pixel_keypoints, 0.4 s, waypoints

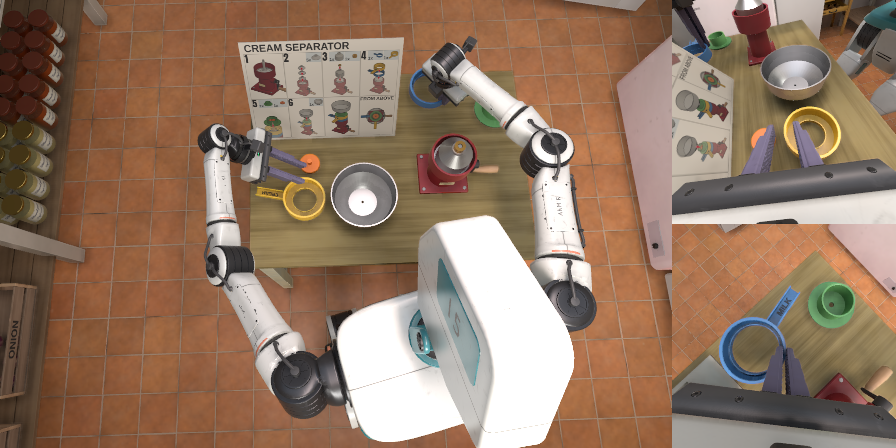R 303 -353 1268, 20 5 98, 65 74 -17, 6. L -98 -138 1220, 71 22 67, -9 97 -22, 34. Base. Camera 1979, 0 -23 -97

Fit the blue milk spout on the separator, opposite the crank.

R621295430610312437616315439 L427401500462436500464408500 B500500500
